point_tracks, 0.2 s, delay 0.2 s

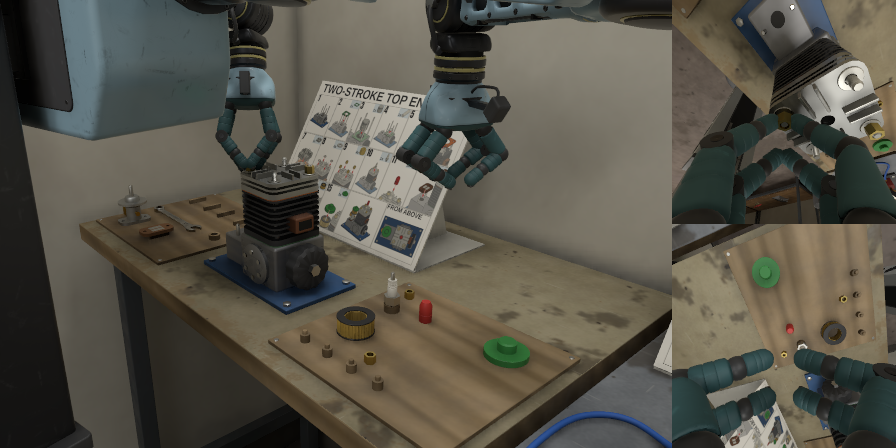R 144 -43 753, 0 94 35, -93 13 -36, 14, tips 19 -15 109, 19 15 109, -19 15 109, -19 -15 109. L -129 -94 893, 2 100 4, 100 -3 8, 7, tips 19 12 131, 19 -11 131, -19 -6 130, -19 4 130. Base. Camera 412, 0 -94 -34
0: (456.7, 91.3, 0.711)
1: (461.4, 186.9, 0.759)
2: (438.0, 189.9, 0.747)
3: (0.019, -0.015, 0.109)
4: (0.019, 0.015, 0.109)
5: (-0.019, 0.015, 0.109)
6: (-0.019, -0.015, 0.109)
10: (245.7, 78.5, 0.888)
11: (257.2, 159.8, 0.894)
12: (238.8, 160.1, 0.892)
13: (0.019, 0.012, 0.131)
14: (0.019, -0.011, 0.131)
15: (-0.019, -0.006, 0.130)
16: (-0.019, 0.004, 0.130)
base: (0.000, 0.000, 0.000)

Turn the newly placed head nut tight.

0: (456.7, 91.3, 0.711)
1: (461.4, 186.9, 0.759)
2: (437.9, 189.9, 0.747)
10: (258.2, 78.9, 0.879)
11: (241.8, 159.7, 0.891)
12: (236.3, 156.9, 0.907)
13: (0.019, -0.002, 0.125)
14: (0.019, 0.011, 0.120)
15: (-0.019, 0.012, 0.121)
16: (-0.019, -0.014, 0.120)
